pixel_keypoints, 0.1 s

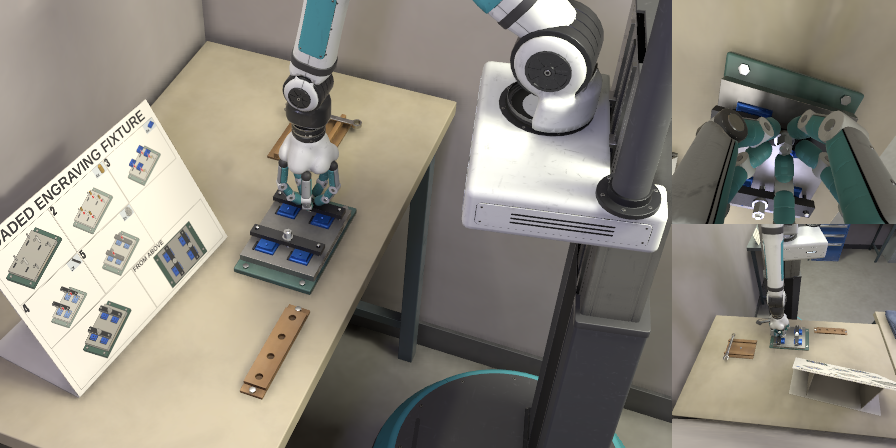R -49 -52 1914, -1 72 70, 52 60 -61, 22, tips 0 -19 146, 18 -6 146, 11 15 146, -11 15 146, -18 -6 147. Base. Camera 1364, 1 -72 -70

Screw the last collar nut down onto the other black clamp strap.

R472383500468449499477465501t500504500i496501500m498497500r502497500l505502500 B500500500
